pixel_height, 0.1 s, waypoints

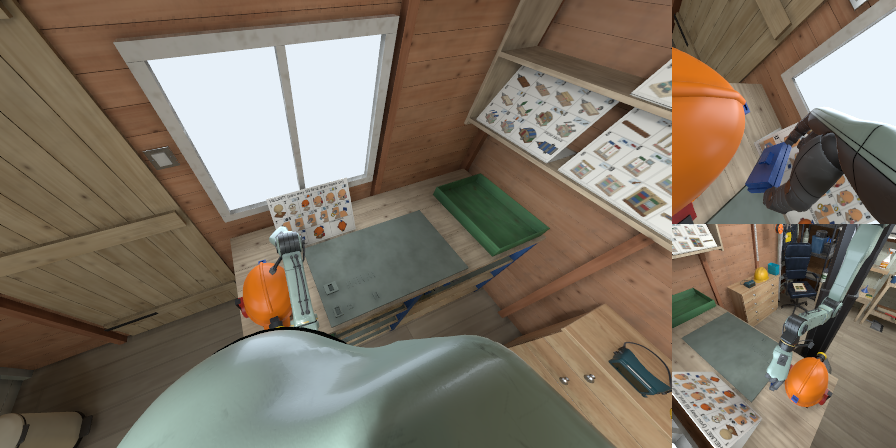R -195 801 498, 21 95 22, -71 0 70, 50, tips 19 9 149, 19 104 150, 8 54 76, -14 52 68. Base. Head -36 52. Camera 1027, 0 78 62, 100 0 0

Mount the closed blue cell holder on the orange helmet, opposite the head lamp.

R278246231492457506485t501523498i502477499m500500500r500500500 B500500500 E501500
